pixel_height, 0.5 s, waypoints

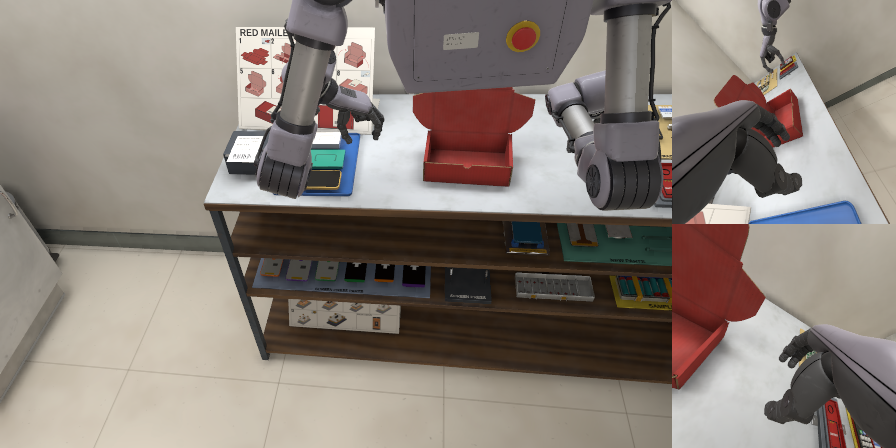R 492 838 1069, 0 100 1, 33 -1 94, 60, tips 15 9 124, 24 84 125, 5 85 125, -11 40 66, -27 38 59. L -9 815 1103, 11 99 1, -99 11 -9, 50, tips 15 -15 124, 23 -79 125, 5 -79 125, -11 -40 66, -27 -38 59. Base. Camera 987, -6 71 70, 100 9 0

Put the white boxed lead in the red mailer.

R570137148500500500501t500500500i500500500m500500500r500500500l500500500 L360136173500500500501t500500500i500500500m500500500r500499500l500500500 B441610642
